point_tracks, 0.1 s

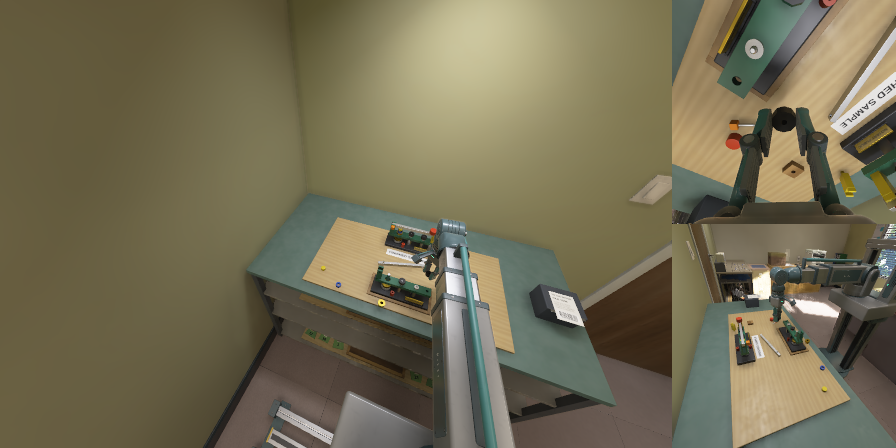R 362 187 863, 0 73 69, -33 -65 69, 25. Base. Camera 844, 0 -73 -69
0: (438.6, 251.7, 0.781)
1: (432.5, 276.3, 0.848)
2: (425.3, 267.0, 0.879)
base: (0.000, 0.000, 0.000)

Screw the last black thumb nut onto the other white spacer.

0: (433.8, 254.3, 0.756)
1: (426.6, 276.2, 0.833)
2: (421.7, 272.9, 0.844)
